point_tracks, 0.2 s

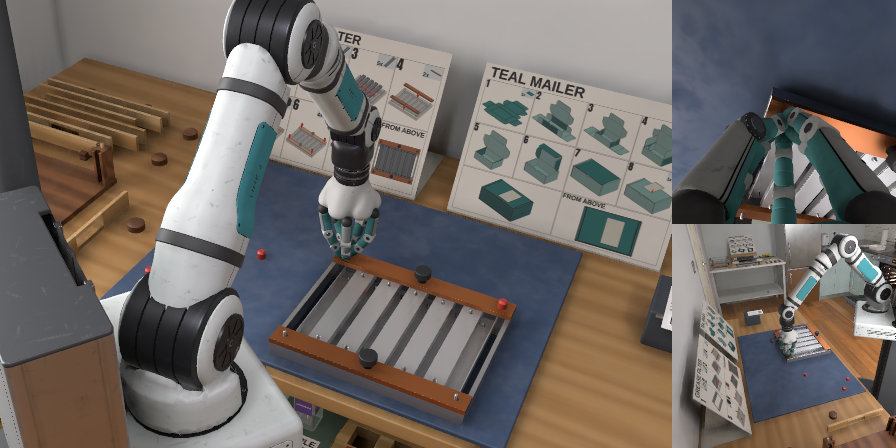R 20 41 1582, -4 81 59, 50 53 -69, 0, tips 0 -6 146, 10 -3 151, 5 6 146, -6 8 150, -10 -3 150. Base. Camera 1833, 4 -80 -59
0: (349.5, 190.4, 1.511)
1: (343.3, 243.1, 1.589)
2: (349.0, 249.3, 1.576)
3: (0.000, -0.006, 0.146)
4: (0.010, -0.003, 0.151)
5: (0.005, 0.006, 0.146)
6: (-0.006, 0.008, 0.150)
7: (-0.010, -0.003, 0.150)
base: (0.000, 0.000, 0.000)

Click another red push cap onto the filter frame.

0: (349.5, 190.6, 1.512)
1: (343.0, 243.1, 1.590)
2: (349.3, 249.8, 1.575)
3: (0.000, -0.015, 0.147)
4: (0.014, -0.005, 0.149)
5: (0.008, 0.011, 0.146)
6: (-0.008, 0.010, 0.147)
7: (-0.011, -0.004, 0.146)
